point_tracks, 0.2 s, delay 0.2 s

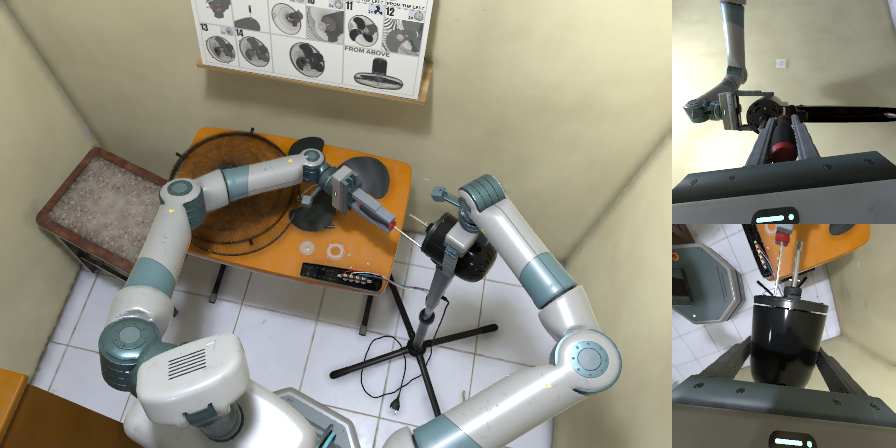R 287 65 1377, 6 44 89, 66 -69 30, 108. L 126 -3 1481, 74 57 -37, -1 56 83, 30. Base. Camera 2259, -3 -44 -90
0: (470.2, 228.7, 1.270)
1: (445.5, 272.2, 1.358)
2: (479.7, 232.3, 1.397)
10: (350.3, 194.4, 1.526)
11: (386.5, 227.3, 1.502)
12: (388.1, 215.9, 1.461)
base: (0.000, 0.000, 0.000)

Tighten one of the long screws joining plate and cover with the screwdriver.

0: (470.4, 228.4, 1.270)
1: (446.6, 270.0, 1.361)
2: (478.6, 233.7, 1.395)
10: (351.4, 195.5, 1.523)
11: (391.1, 221.4, 1.487)
12: (386.6, 223.9, 1.472)
base: (0.000, 0.000, 0.001)
